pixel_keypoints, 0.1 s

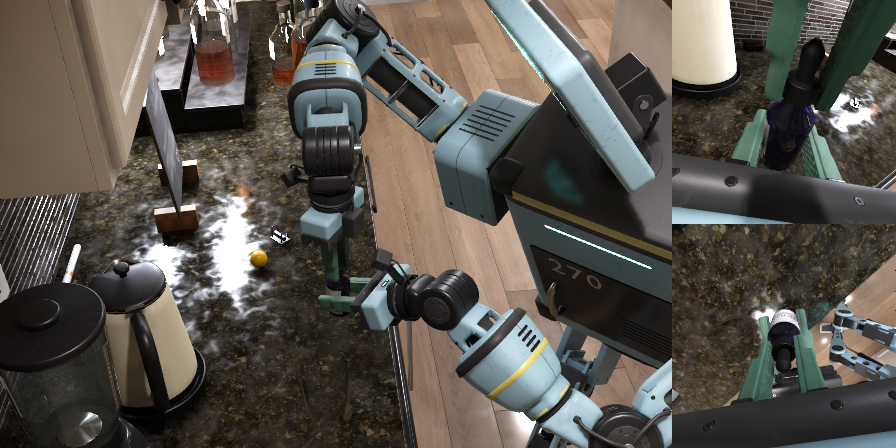R 2 67 1360, 6 82 57, 50 -52 69, 22. L -3 111 1398, -79 1 61, 51 -53 68, 35. Camera 1039, -7 -81 -58

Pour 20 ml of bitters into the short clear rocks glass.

R494468499499573501500554499 L560608499506589498489616501
